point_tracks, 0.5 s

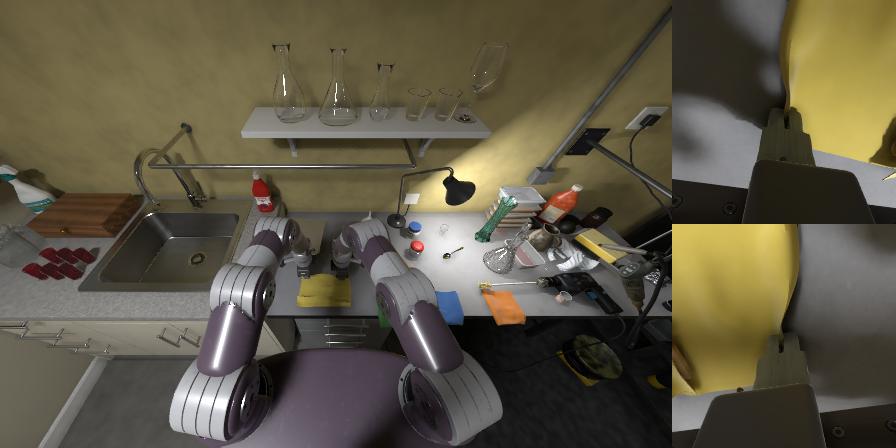R 24 230 977, 0 67 74, -1 -74 67, 2. L -128 225 982, 0 65 76, 1 76 -65, 2. Base. Head 0 48. Camera 1695, 0 -67 -74
0: (341.1, 260.7, 0.888)
1: (340.7, 278.1, 0.970)
2: (340.5, 273.6, 0.985)
10: (302.9, 259.9, 0.891)
11: (305.6, 276.6, 0.974)
12: (306.0, 272.0, 0.989)
base: (0.000, 0.000, 0.000)
head: (-0.002, 0.838)

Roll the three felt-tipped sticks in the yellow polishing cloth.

0: (341.2, 261.1, 0.889)
1: (340.8, 278.3, 0.971)
2: (340.6, 274.2, 0.985)
10: (302.9, 260.3, 0.892)
11: (305.6, 277.2, 0.975)
12: (306.0, 272.0, 0.991)
